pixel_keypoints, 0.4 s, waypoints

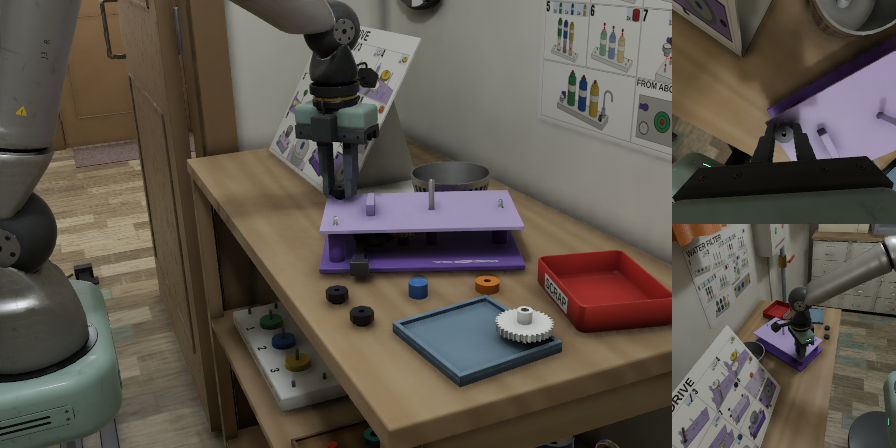R 5 -54 1078, 5 93 35, 87 13 -47, 25. Base. Camera 1214, -5 -93 -35

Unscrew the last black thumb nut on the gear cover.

R499322500495444490509443510 B500500500
